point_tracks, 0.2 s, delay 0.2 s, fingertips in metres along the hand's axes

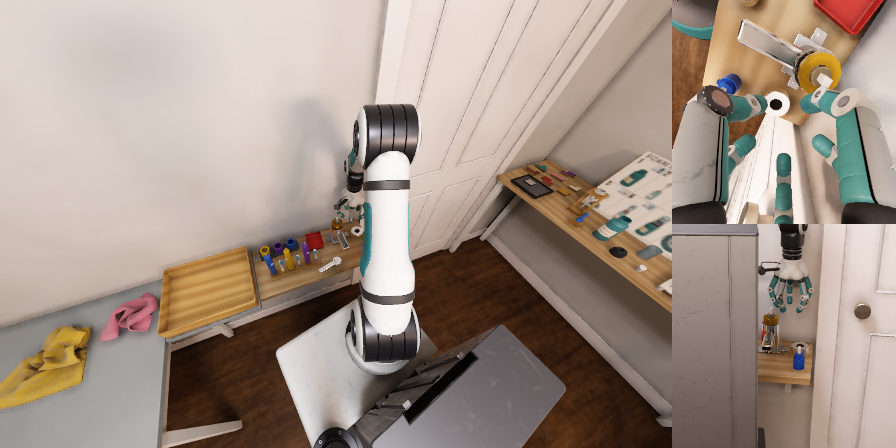R 69 -46 978, 0 62 78, 12 -78 62, 64, tips 0 -40 146, 38 -12 147, 24 33 147, -23 32 146, -38 -13 147. Camera 900, 0 -63 -78
0: (352.6, 192.4, 0.884)
1: (350.2, 219.9, 0.952)
2: (351.6, 205.5, 1.004)
3 thumb: (0.000, -0.040, 0.146)
4 index: (0.038, -0.012, 0.147)
5 middle: (0.024, 0.033, 0.147)
6 ring: (-0.023, 0.032, 0.146)
7 little: (-0.038, -0.013, 0.147)

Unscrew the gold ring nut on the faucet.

0: (340.1, 194.4, 0.884)
1: (332.8, 219.8, 0.957)
2: (345.9, 209.2, 0.996)
4 index: (0.038, -0.012, 0.146)
